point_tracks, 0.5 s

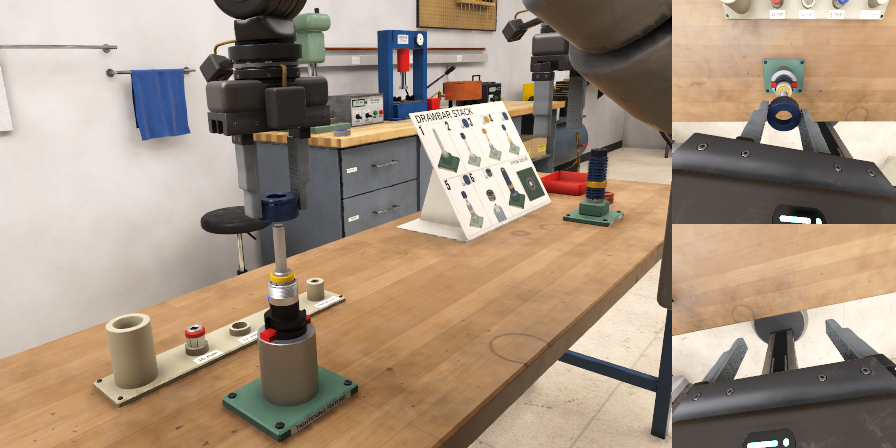R 316 -141 760, 4 96 27, 67 -23 71, 110. L -61 -23 550, 4 96 27, 84 -18 52, 42. Base. Camera 1154, -4 -96 -27
0: (564.3, 33.4, 0.727)
1: (539.8, 127.8, 0.714)
2: (574.6, 119.0, 0.806)
10: (266.6, 78.8, 0.517)
11: (302.0, 195.3, 0.566)
12: (247.9, 205.2, 0.534)
base: (0.000, 0.000, 0.000)

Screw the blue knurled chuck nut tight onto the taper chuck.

0: (564.2, 33.4, 0.727)
1: (539.7, 127.8, 0.714)
2: (574.5, 119.0, 0.806)
10: (268.9, 111.6, 0.527)
11: (298.1, 223.8, 0.575)
12: (256.2, 234.3, 0.544)
